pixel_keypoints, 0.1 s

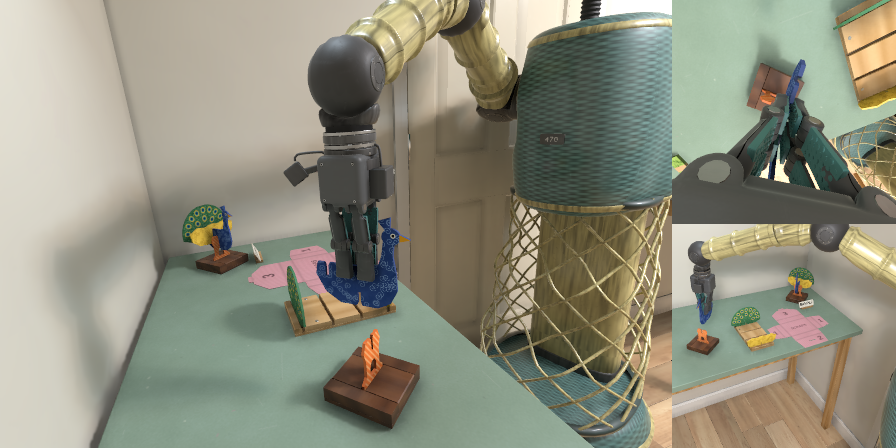R 28 54 473, 7 95 29, 43 -29 86, 3. Camera 373, -8 -95 -29

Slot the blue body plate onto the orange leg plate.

R522448463524589471530580461
